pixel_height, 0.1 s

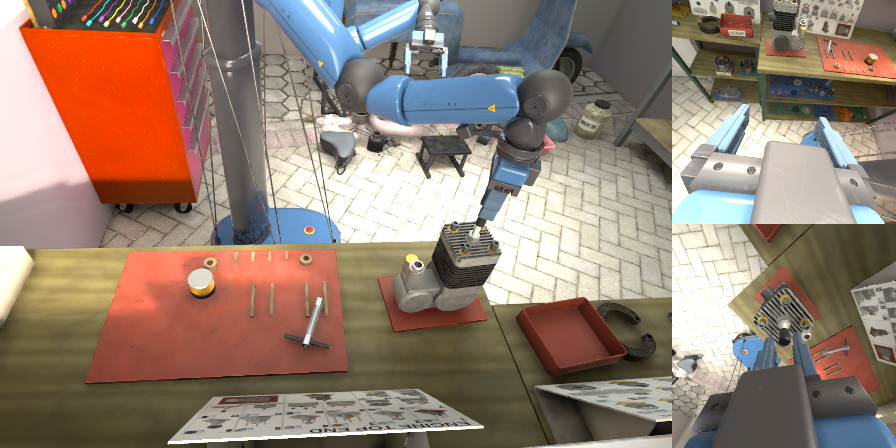R 325 495 534, 0 100 0, -35 0 -94, 26. L 301 525 1114, -3 54 -84, -100 0 4, 94. Base. Camera 803, 6 72 69, 100 -8 0

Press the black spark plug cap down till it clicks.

R488207307 L424073278 B500500500
